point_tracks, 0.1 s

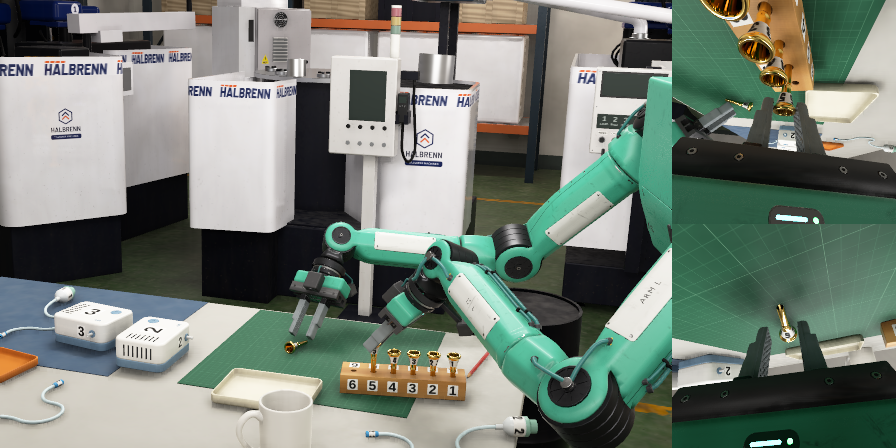R -67 215 1721, -36 84 -40, 87 14 -47, 30. L 70 206 1505, -57 66 48, -49 19 -85, 23. Base. Camera 647, 3 -97 -24
0: (323.6, 278.0, 1.770)
1: (291.4, 327.4, 1.733)
2: (312.5, 332.4, 1.710)
10: (416.8, 297.6, 1.447)
11: (369.0, 344.0, 1.487)
12: (380.3, 336.4, 1.524)
base: (0.000, 0.000, 0.000)

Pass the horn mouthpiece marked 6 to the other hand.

0: (322.9, 280.6, 1.769)
1: (290.7, 330.1, 1.733)
2: (311.8, 335.1, 1.709)
10: (417.0, 301.1, 1.448)
11: (372.2, 345.2, 1.498)
12: (377.5, 341.6, 1.515)
